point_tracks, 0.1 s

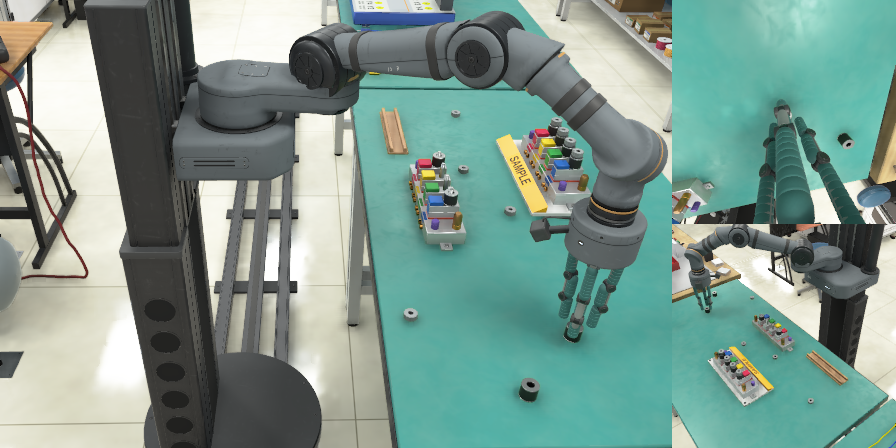R 378 149 1045, -2 82 58, 53 50 -68, 34. Base. Camera 759, 3 -81 -58
0: (595.4, 257.7, 0.976)
1: (563.1, 307.9, 1.064)
2: (590.2, 328.6, 1.027)
base: (0.000, 0.000, 0.000)

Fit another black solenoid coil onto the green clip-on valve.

0: (595.3, 262.3, 0.979)
1: (562.4, 311.3, 1.068)
2: (589.4, 332.3, 1.031)
